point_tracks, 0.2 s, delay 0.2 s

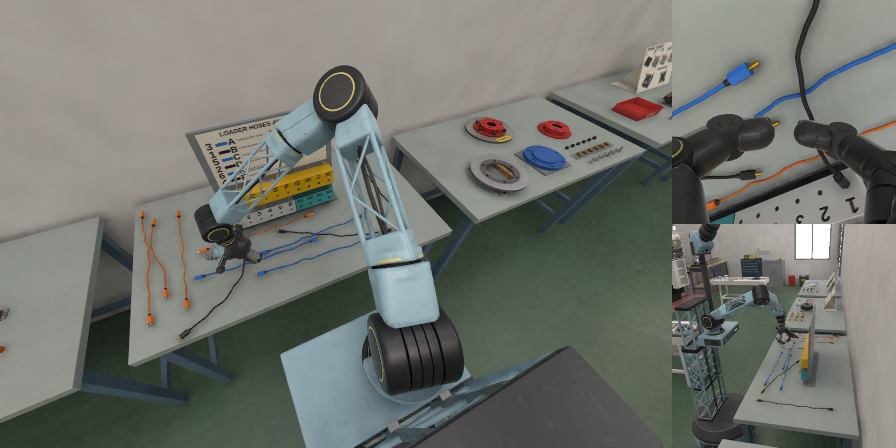R -339 127 945, -2 47 88, -97 -22 10, 15, tips 0 -20 158, 30 122 159, 0 18 160, -30 125 157. Base. Camera 914, 0 -62 -78
0: (232.2, 244.6, 0.839)
1: (247.6, 258.4, 0.944)
2: (238.7, 256.2, 0.947)
3: (0.000, -0.020, 0.158)
4: (0.030, 0.122, 0.159)
5: (0.000, 0.018, 0.160)
6: (-0.030, 0.125, 0.157)
base: (0.000, 0.000, 0.000)

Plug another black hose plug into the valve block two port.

0: (249.6, 231.3, 0.874)
1: (259.8, 244.4, 0.982)
2: (250.6, 246.1, 0.975)
4: (0.030, 0.126, 0.156)
